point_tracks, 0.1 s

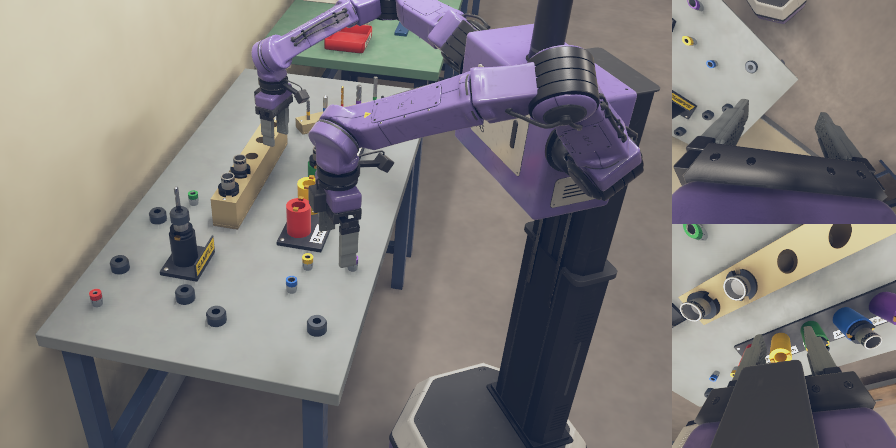R -147 -218 1874, -1 80 60, 45 -53 71, 56. L 2 29 1309, -1 80 60, 33 57 -75, 94. Base. Camera 1125, 1 -80 -60
0: (272.7, 89.2, 1.803)
1: (266.8, 140.7, 1.847)
2: (282.6, 126.8, 1.901)
10: (337.1, 181.3, 1.238)
11: (347.5, 260.3, 1.266)
12: (325.2, 221.3, 1.352)
base: (0.000, 0.000, 0.000)

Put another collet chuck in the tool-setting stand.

0: (245.0, 93.9, 1.797)
1: (246.0, 146.5, 1.838)
2: (249.4, 130.6, 1.899)
10: (337.5, 181.2, 1.238)
11: (347.9, 260.1, 1.266)
12: (325.6, 221.1, 1.352)
